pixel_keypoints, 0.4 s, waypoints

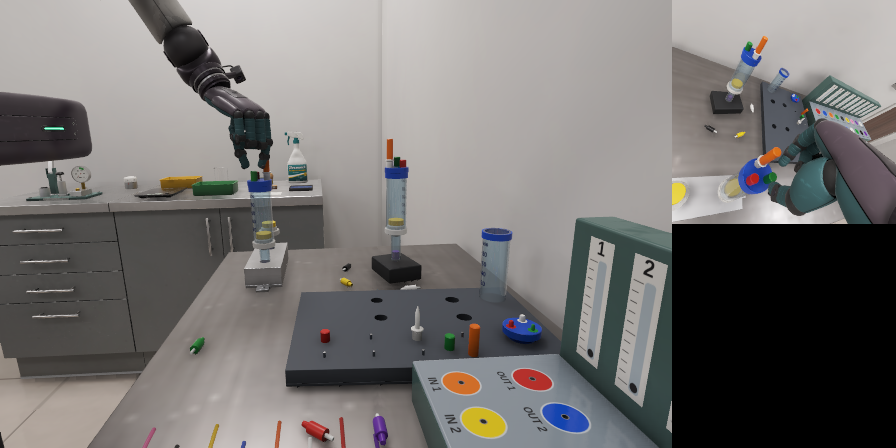R -152 -116 718, 6 97 22, 88 5 -47, 11, tips 15 28 125, 15 65 126, 6 43 74, -10 40 66, -22 39 60. Base. Camera 290, -3 -97 -23

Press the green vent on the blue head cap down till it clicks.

R409311505412412503423411506t500502499i500497499m500500500r500500499l500500500
